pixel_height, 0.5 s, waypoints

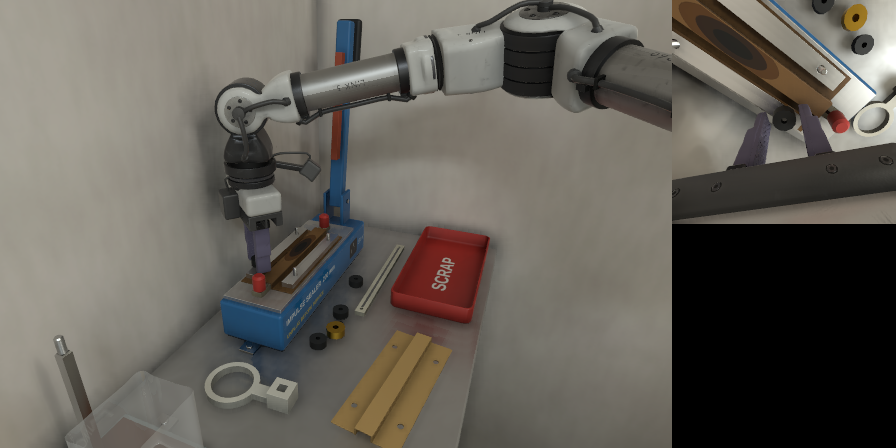R -116 333 582, 0 100 0, 44 0 -90, 34. Base. Camera 428, 0 43 90, 100 0 0

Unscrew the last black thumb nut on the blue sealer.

R258257095500454500480 B500500500
